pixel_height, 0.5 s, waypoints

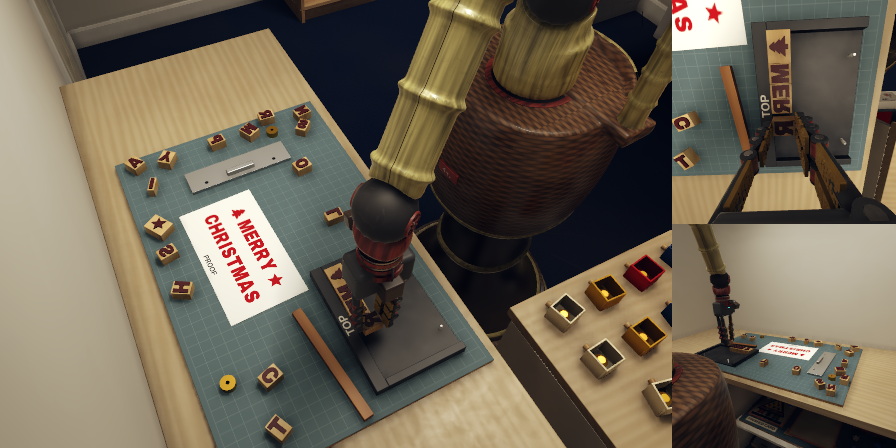R 59 808 417, -1 100 0, 89 1 45, 33. Base. Camera 887, 0 80 60, 100 0 0

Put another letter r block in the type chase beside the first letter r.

R369322052500500500495 B501500500
